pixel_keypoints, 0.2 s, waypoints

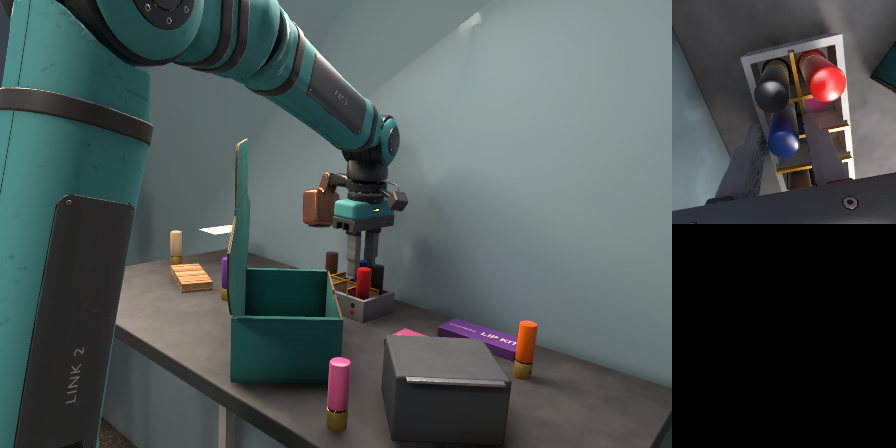R 45 77 954, -6 98 19, -68 10 -73, 32. Base. Camera 329, 6 -98 -19

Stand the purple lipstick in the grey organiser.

R530452497
